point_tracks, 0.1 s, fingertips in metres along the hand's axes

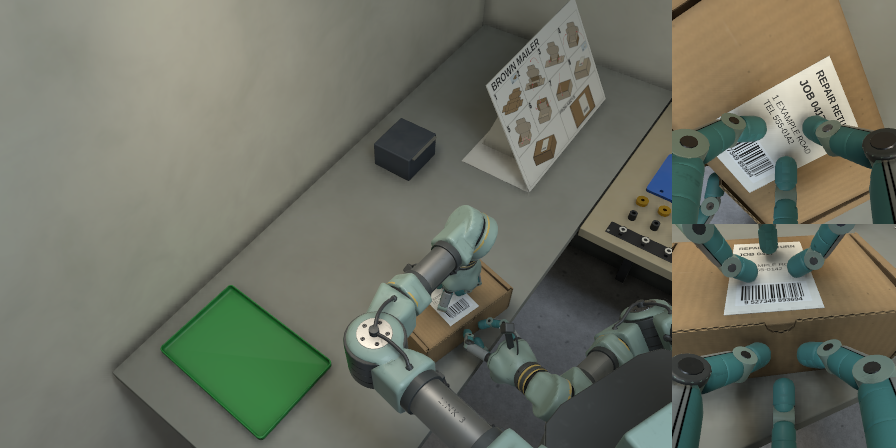R 283 222 1293, -41 -34 84, 89 6 46, 25, tips 0 -20 146, 17 10 146, -18 10 146. L 227 140 1308, -1 53 85, -60 -68 42, 32, tips 0 25 147, 21 -12 146, -21 -10 146. Base. Camera 1208, -8 -63 -77
0: (514.9, 365.4, 1.191)
1: (467.5, 333.8, 1.282)
2: (485.0, 333.4, 1.303)
3 thumb: (0.000, -0.020, 0.146)
4 index: (0.017, 0.010, 0.146)
5 middle: (-0.018, 0.010, 0.146)
10: (457.1, 263.6, 1.206)
11: (438.3, 282.7, 1.319)
12: (455.5, 301.1, 1.297)
13 thumb: (0.000, 0.025, 0.147)
14 index: (0.021, -0.012, 0.146)
15 middle: (-0.021, -0.010, 0.146)
base: (0.000, 0.000, 0.000)

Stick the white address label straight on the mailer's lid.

0: (514.1, 364.6, 1.192)
1: (466.3, 333.0, 1.283)
2: (484.9, 332.7, 1.305)
3 thumb: (0.000, -0.023, 0.147)
10: (465.1, 274.0, 1.201)
11: (443.7, 290.8, 1.316)
12: (465.3, 313.9, 1.288)
14 index: (0.025, -0.019, 0.149)
15 middle: (-0.026, -0.021, 0.149)
